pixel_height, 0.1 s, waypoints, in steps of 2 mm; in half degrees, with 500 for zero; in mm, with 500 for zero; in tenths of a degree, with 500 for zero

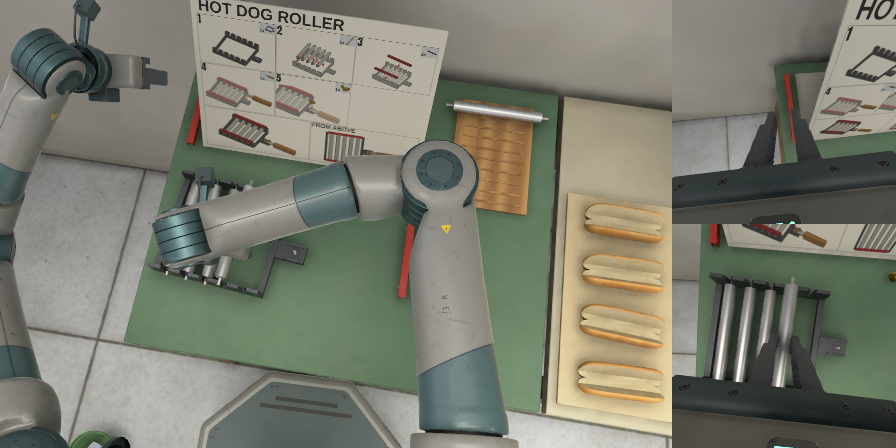R -184 989 292, 8 95 31, 97 1 -25, 21. L -323 897 543, 22 87 45, 97 -17 -15, 23. Base. Camera 1911, -1 96 30, 100 1 0

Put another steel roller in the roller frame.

R235233454500500500490 L151077507500500500500 B499500500
